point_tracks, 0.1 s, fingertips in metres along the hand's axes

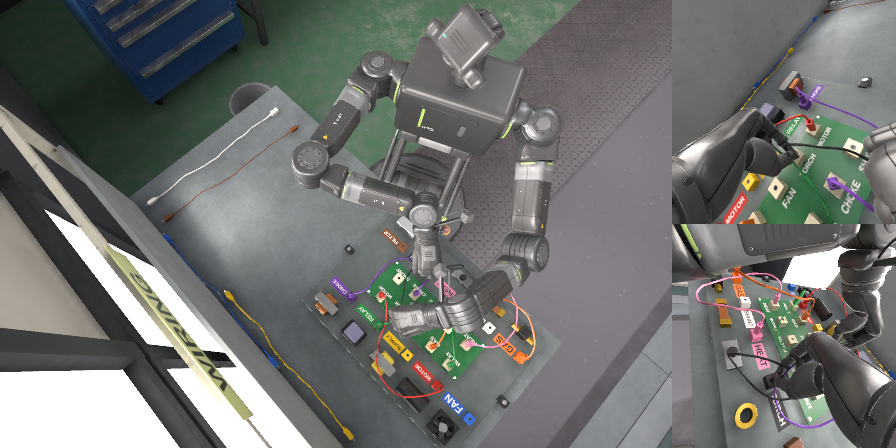R 271 127 1118, 20 34 92, 1 94 -35, 0, tips 16 39 124, 18 53 124, 6 45 63, -10 42 56, -22 42 51. L 169 236 1072, -4 18 98, 98 -19 7, 0, tips 16 -38 124, 17 -52 124, 6 -45 63, -10 -42 56, -22 -41 51. Base. Camera 1169, -1 -33 -94
0: (433.3, 257.3, 1.007)
1: (431.7, 265.0, 1.121)
2: (432.4, 272.0, 1.114)
3 thumb: (0.016, 0.039, 0.124)
4 index: (0.018, 0.053, 0.124)
5 middle: (0.006, 0.045, 0.063)
6 ring: (-0.010, 0.042, 0.056)
7 little: (-0.022, 0.042, 0.051)
10: (407.9, 313.0, 0.954)
11: (401.7, 310.2, 1.072)
12: (394.5, 311.7, 1.071)
13 thumb: (0.016, -0.038, 0.124)
14 index: (0.017, -0.052, 0.124)
15 middle: (0.006, -0.045, 0.063)
16 ring: (-0.010, -0.042, 0.056)
17 little: (-0.022, -0.041, 0.051)
base: (0.000, 0.000, 0.000)

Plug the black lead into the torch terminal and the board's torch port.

0: (433.1, 258.3, 1.012)
1: (431.1, 265.1, 1.126)
2: (431.7, 272.1, 1.119)
3 thumb: (0.016, 0.039, 0.123)
4 index: (0.017, 0.055, 0.123)
5 middle: (0.006, 0.044, 0.067)
6 ring: (-0.010, 0.041, 0.058)
7 little: (-0.022, 0.042, 0.052)
10: (406.9, 313.9, 0.959)
11: (401.6, 310.7, 1.078)
12: (394.4, 312.3, 1.077)
13 thumb: (0.016, -0.039, 0.123)
14 index: (0.017, -0.054, 0.124)
15 middle: (0.006, -0.046, 0.066)
16 ring: (-0.010, -0.042, 0.058)
17 little: (-0.022, -0.040, 0.052)
